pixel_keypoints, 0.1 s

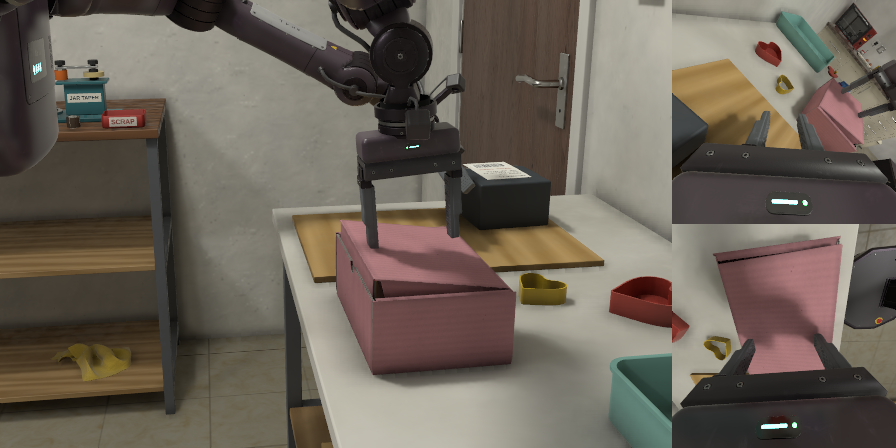R 90 9 1012, 8 95 31, -98 13 -13, 85. L 178 -67 1279, 36 67 -65, -66 -31 -69, 39. Base. Camera 429, -1 -96 -30

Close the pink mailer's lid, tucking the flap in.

R567380503617519503530537503 L572356524607404525621433529 B500500500
